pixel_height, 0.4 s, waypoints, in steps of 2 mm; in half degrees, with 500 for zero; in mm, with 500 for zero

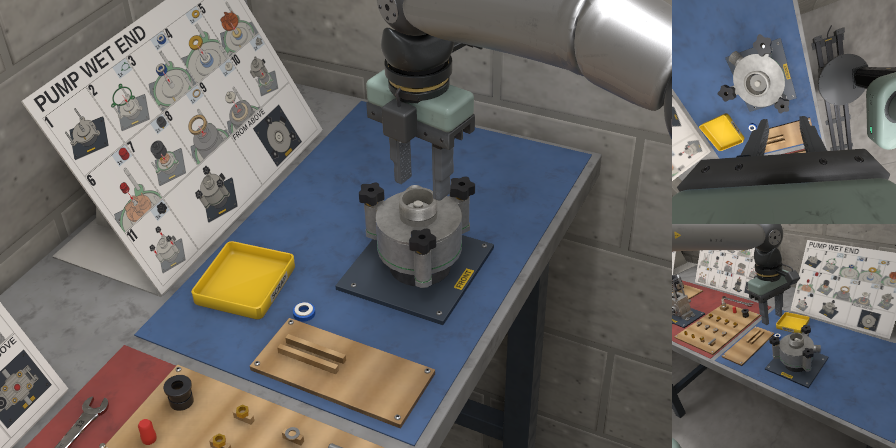R 46 653 885, 0 100 0, 75 0 -66, 44. Camera 1714, -5 62 78, 100 8 0

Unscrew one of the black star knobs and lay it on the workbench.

R420207509501593500500
